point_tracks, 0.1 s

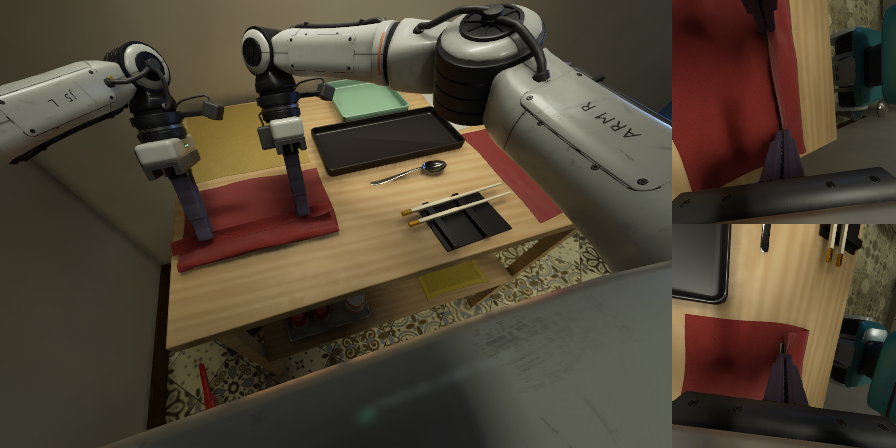R -66 -31 506, 14 89 44, 25 40 -88, 2. L -241 15 474, 15 89 43, 26 38 -89, 2. Base. Head -17 54. Camera 423, 0 -58 -81
0: (287.6, 144.8, 0.453)
1: (300.5, 205.3, 0.516)
2: (302.1, 209.2, 0.496)
10: (177.2, 166.8, 0.423)
11: (202.7, 233.6, 0.465)
12: (205.0, 228.7, 0.484)
base: (0.000, 0.000, 0.000)
head: (-0.300, 0.948)

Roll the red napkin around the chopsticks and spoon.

0: (286.9, 142.9, 0.463)
1: (299.8, 203.1, 0.524)
2: (301.5, 207.0, 0.501)
10: (178.4, 164.0, 0.431)
11: (203.1, 230.3, 0.471)
12: (205.2, 226.2, 0.488)
